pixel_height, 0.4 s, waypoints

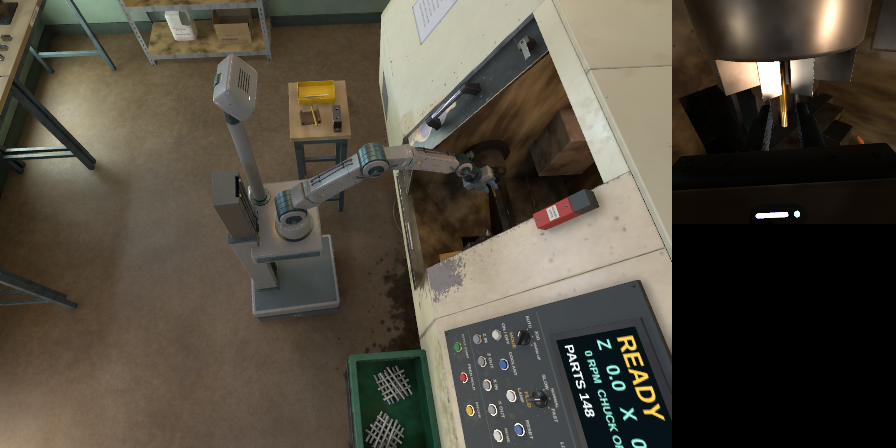R 646 1361 791, 75 66 -4, 67 -74 7, 27. Base. Camera 1545, 1 91 42, 100 -1 0

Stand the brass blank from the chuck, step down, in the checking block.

R492187168500499500500 B500500500
